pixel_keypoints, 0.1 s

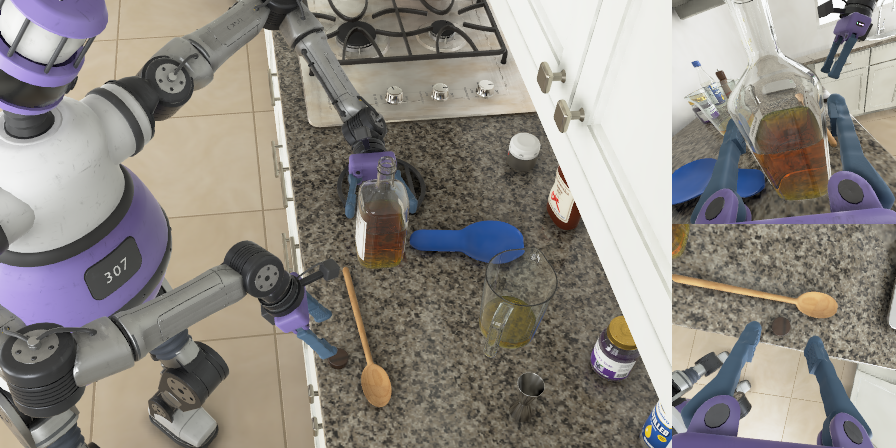R -21 177 1388, 48 53 70, 12 75 -65, 56. L 83 -31 1544, 13 75 -65, -99 8 -10, 100. Camera 2171, 2 -66 -75

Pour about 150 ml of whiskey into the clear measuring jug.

R448608500 L531381510
